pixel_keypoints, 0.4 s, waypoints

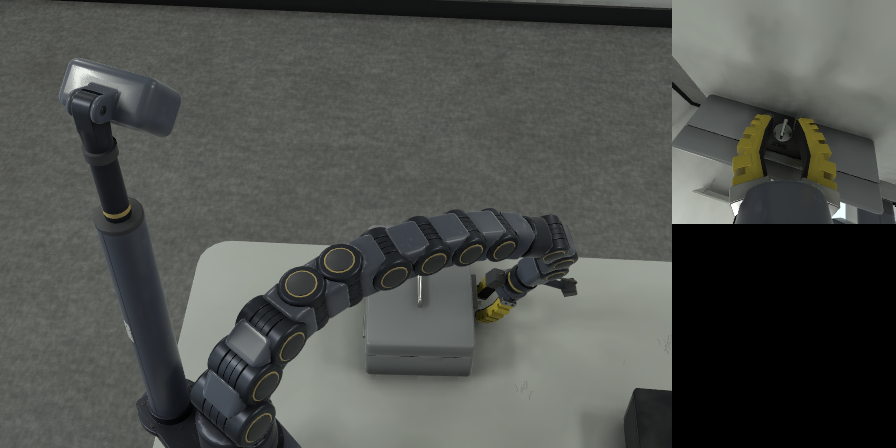R 244 129 1567, -44 43 79, -5 87 -50, 25. Camera 1277, -3 -68 -73

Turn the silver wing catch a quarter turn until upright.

R697536492654583486654612483
